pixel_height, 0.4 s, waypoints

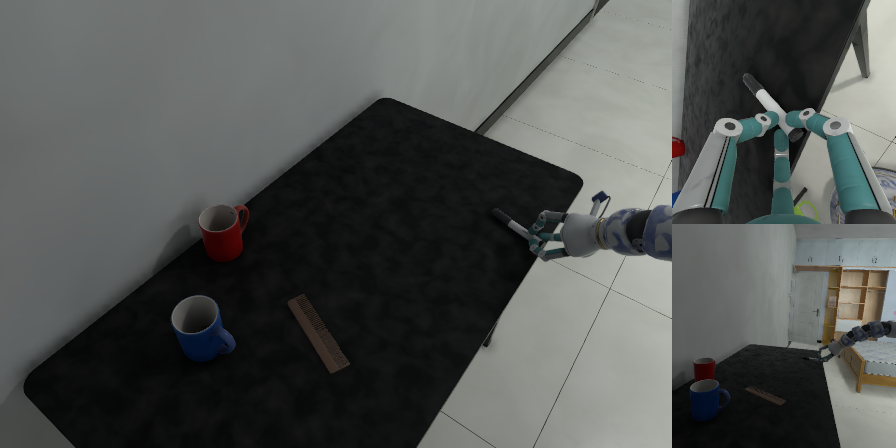R 439 809 737, -43 70 57, 43 71 -56, 12, tips 0 -15 146, 12 4 144, -13 4 143. Camera 833, 1 72 69, 100 -1 0

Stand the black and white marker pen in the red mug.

R524201105496503504488t500500500i487499494m512499494
